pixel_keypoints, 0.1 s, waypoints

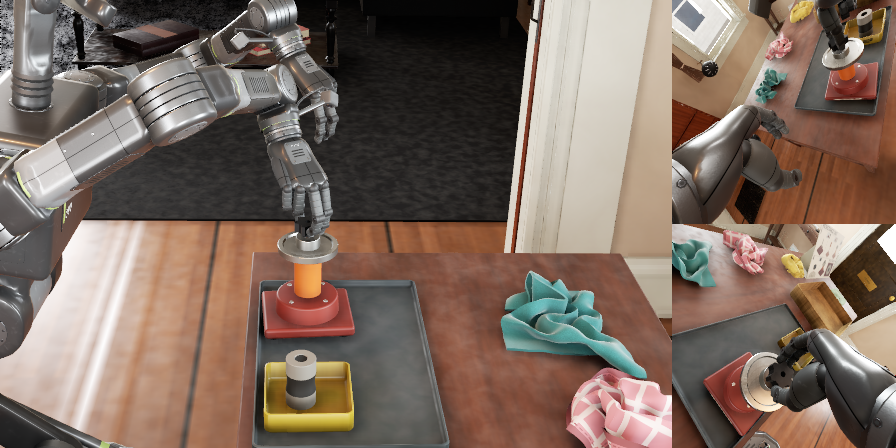R -45 -4 1647, -2 89 46, 50 41 -76, 33, tips 13 23 124, 23 71 125, 6 71 125, -10 43 56, -22 42 51. L -53 -176 1874, -2 89 46, -74 -32 59, 56, tips 15 -11 125, 23 -82 126, 6 -82 125, -10 -40 66, -22 -39 59. Base. Camera 945, 2 -89 -46

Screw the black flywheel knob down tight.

R472395501469487498474504502t503514497i499493499m500493498r500500500l501499501 L472265500455348501487367499t500500500i500500500m500499500r500500500l501500500 B500500500
